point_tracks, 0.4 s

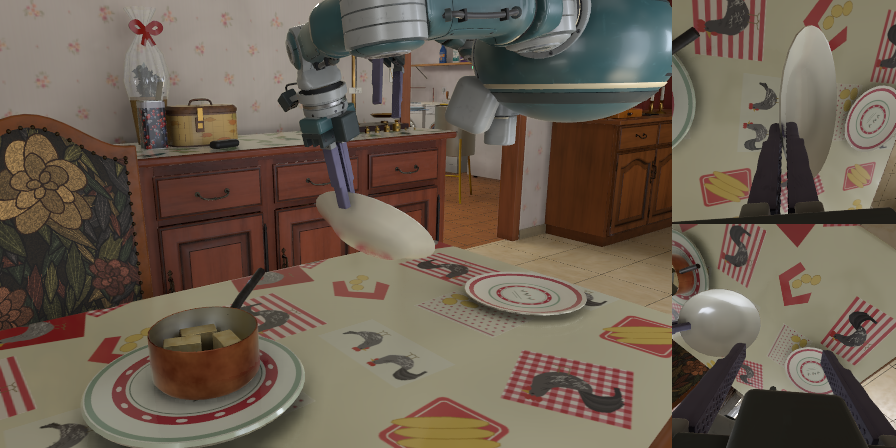R 103 -238 1129, -4 99 -14, 50 14 86, 80. L 16 -39 856, 21 88 43, 63 -46 62, 4. Camera 408, -2 -97 -25
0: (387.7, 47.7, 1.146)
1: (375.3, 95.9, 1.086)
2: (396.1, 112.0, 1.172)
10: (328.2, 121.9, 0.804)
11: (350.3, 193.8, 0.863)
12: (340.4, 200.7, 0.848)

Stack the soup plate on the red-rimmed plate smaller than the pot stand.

0: (387.7, 47.8, 1.146)
1: (375.2, 95.9, 1.087)
2: (396.1, 112.0, 1.172)
10: (371.4, 160.9, 0.859)
11: (401.1, 216.6, 0.927)
12: (393.5, 224.5, 0.918)
